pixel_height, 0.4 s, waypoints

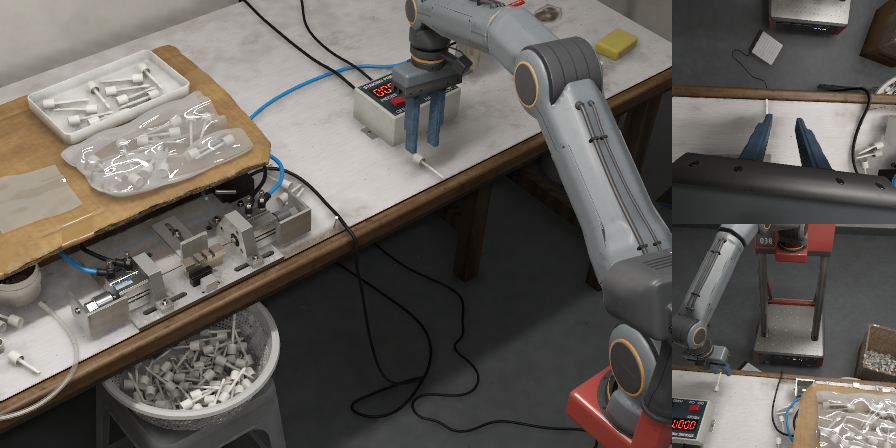R 202 1293 1689, 1 99 -13, -85 -6 -53, 40. Camera 1383, 2 67 75, 100 -3 0

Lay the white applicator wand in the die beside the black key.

R418149035505486494500
